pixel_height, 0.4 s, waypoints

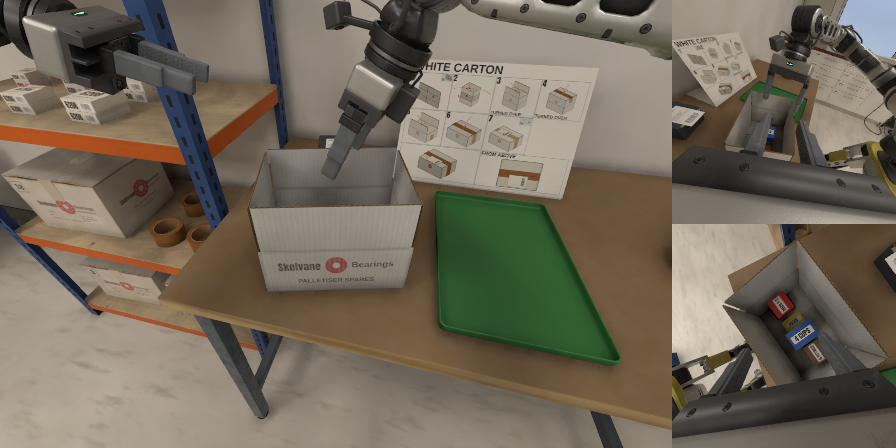R 13 188 365, -38 92 9, 37 6 93, 92. L -167 89 359, 94 33 2, 2 1 -100, 36. Base. Head 6 41. Camera 428, 0 66 75, 100 0 0

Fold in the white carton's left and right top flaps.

R366148235490532488509 L205110294500499502486
